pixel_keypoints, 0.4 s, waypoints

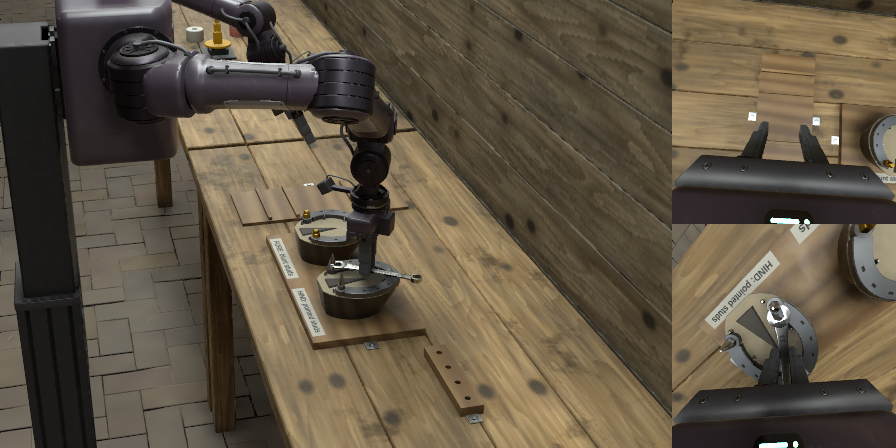R 57 77 1913, -2 89 46, 35 -42 84, 13. L -64 -199 2288, 40 77 50, 25 44 -86, 44. Camera 1029, 2 -89 -45

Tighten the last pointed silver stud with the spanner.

R527474501524565503528557498 L447297500
